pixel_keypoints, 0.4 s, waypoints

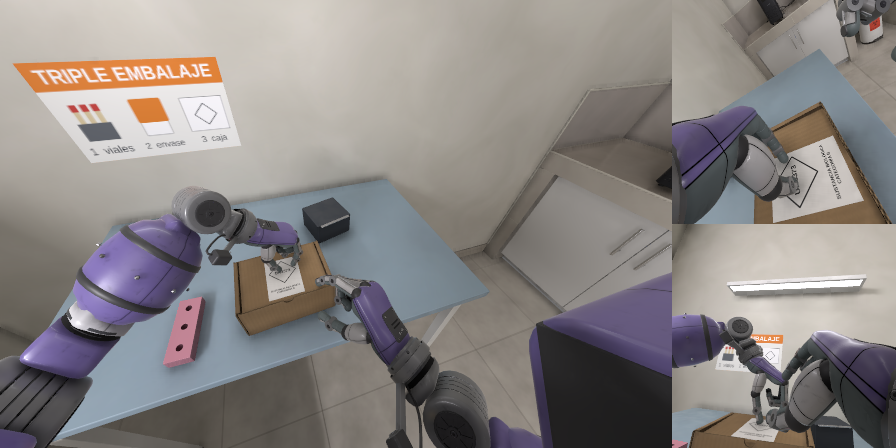R -21 127 376, -78 0 63, -6 -99 -8, 27, tips 15 18 124, 15 76 125, 7 44 74, -10 40 66. L -115 94 516, 0 74 67, -86 34 -37, 11, tips 15 -29 124, 15 -65 125, 6 -44 74, -10 -40 66. Base. Camera 529, 0 -74 -67

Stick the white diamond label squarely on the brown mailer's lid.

R553640502488633502486589501t500500500i500500500m500500500r500500500 L431507466434571468450560474t500501500i500499500m500500500r500500500 B500500500
